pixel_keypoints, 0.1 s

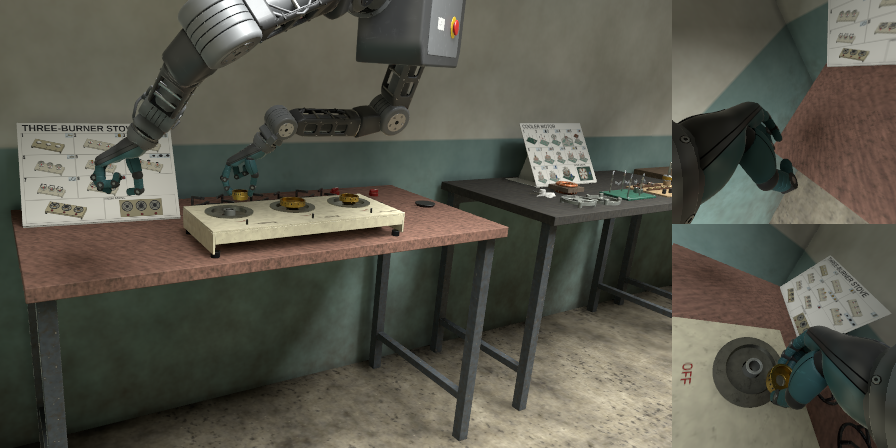R -265 -91 1596, -6 96 28, -99 -10 12, 39, tips 15 19 124, 24 73 125, 6 74 125, -10 43 56. L -470 -59 1250, -6 96 28, 100 7 -2, 18, tips 17 -24 106, 17 -71 107, 6 -43 74, -10 -40 66. Base. Camera 490, 6 -96 -27

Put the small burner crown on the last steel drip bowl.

R395390481402456482386454478t503535488i498482496m499482495r500500500 L281376500295459500274457500t500500500i500500500m500500499r500500500 B500500500
